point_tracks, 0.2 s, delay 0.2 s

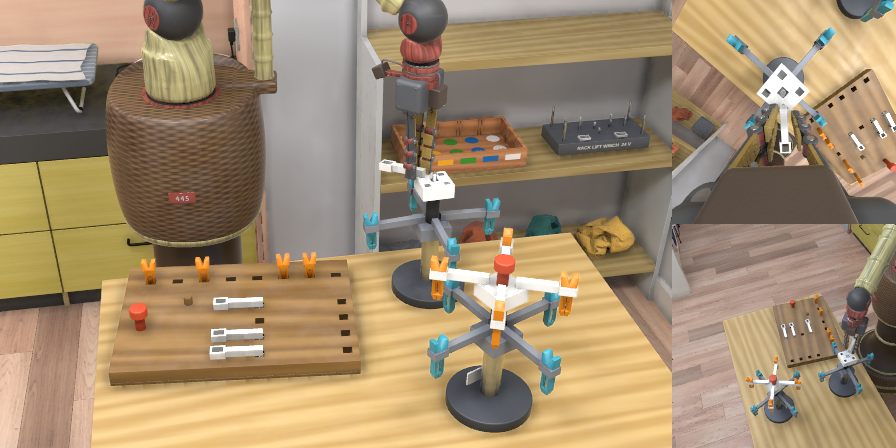R 146 -108 1655, 0 85 53, -55 45 -71, 24. Camera 1059, 0 -84 -54
0: (417.8, 103.7, 1.591)
1: (420.6, 159.2, 1.670)
2: (409.0, 168.8, 1.639)

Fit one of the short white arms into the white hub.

0: (418.5, 93.7, 1.580)
1: (421.2, 150.0, 1.660)
2: (409.5, 159.6, 1.629)
